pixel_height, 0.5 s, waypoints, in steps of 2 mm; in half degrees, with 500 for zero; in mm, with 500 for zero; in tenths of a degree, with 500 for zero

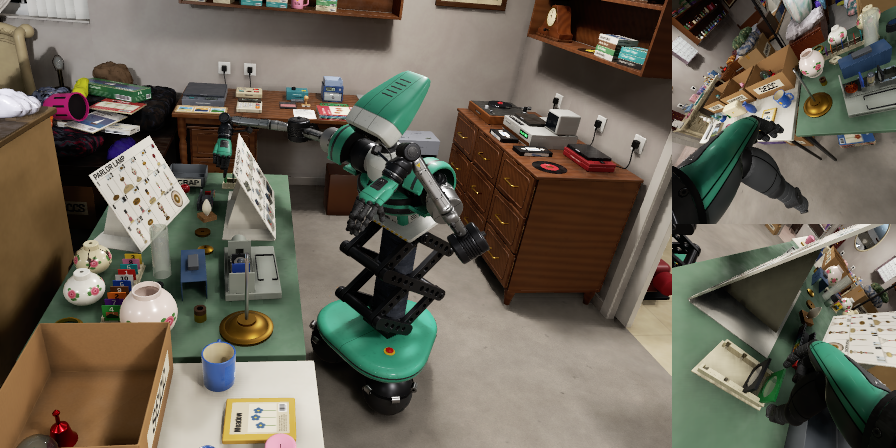R -408 891 2128, -8 100 0, 11 1 -99, 42, tips 14 8 124, 15 85 126, 7 44 74, -10 40 66, -21 39 60. L 138 654 1272, -1 100 0, 78 1 62, 96, tips 15 12 123, 21 -106 124, 4 -106 125, -13 -107 122, -28 -104 102. Base. Camera 1701, 4 46 89, 100 -8 0

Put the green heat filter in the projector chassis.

R224172400499500500496t500504500i500497500m500500500r500500499l500500500 L366222524 B500500500
